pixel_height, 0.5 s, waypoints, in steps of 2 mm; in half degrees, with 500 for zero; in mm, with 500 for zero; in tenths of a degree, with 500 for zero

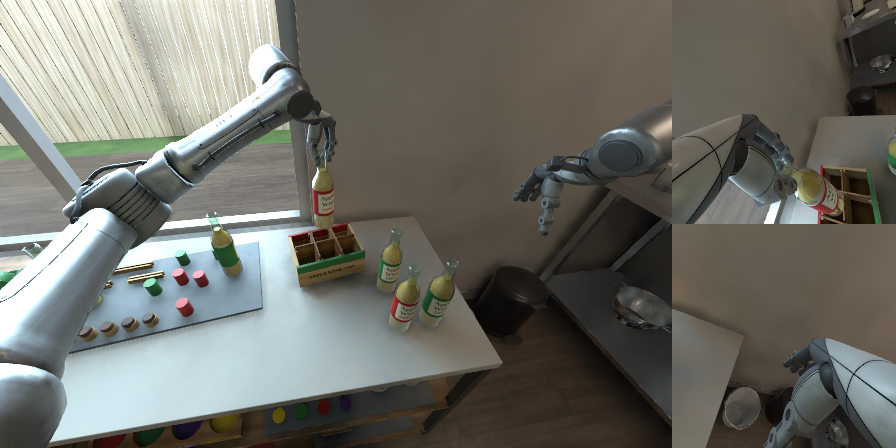R 438 355 459, -1 100 0, 22 1 98, 104, tips 9 -10 133, 25 112 135, 7 113 135, -11 113 131. L -36 300 614, 0 100 1, -57 1 -82, 19, tips 16 -32 134, 25 -67 136, 7 -67 135, -11 -46 60. Base. Camera 1486, 0 65 76, 100 0 0

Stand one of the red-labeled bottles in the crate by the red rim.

R529210566500500500500t500500500r500500500 L294165584499491501485t503467487i497519493m499515493r500500500 B500500500
